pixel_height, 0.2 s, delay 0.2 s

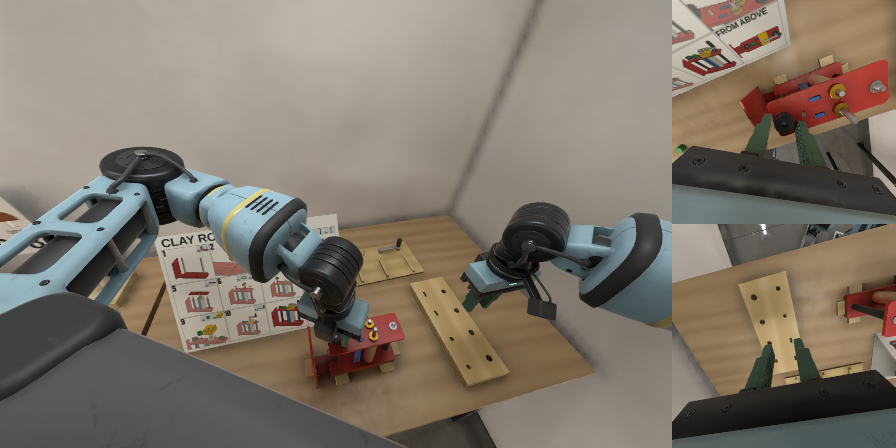R 297 436 249, -1 100 1, -98 -1 -21, 28. L -2 458 192, 2 100 0, 93 -1 -38, 34. Base. Camera 617, 0 65 76, 100 0 0

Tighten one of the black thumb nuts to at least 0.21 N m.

L334334160500419500500
